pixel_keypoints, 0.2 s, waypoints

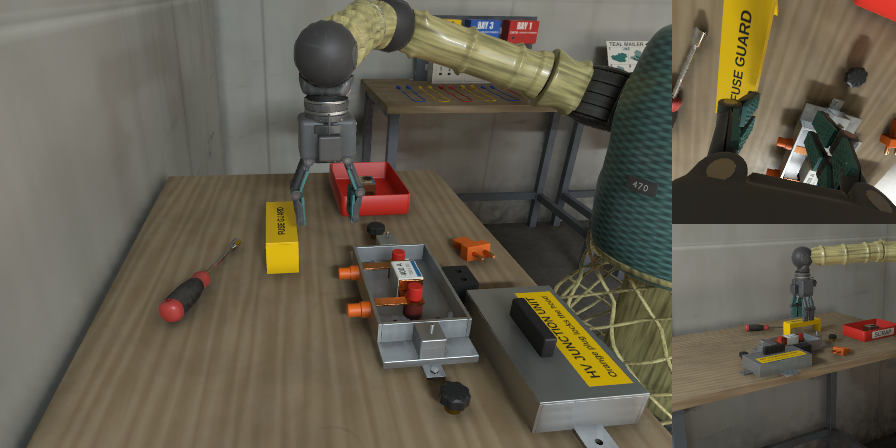R -15 -24 757, -1 90 43, 99 -5 12, 70. Base. Camera 409, 2 -90 -44

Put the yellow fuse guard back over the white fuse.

R460358527434469526490466526 B500500500
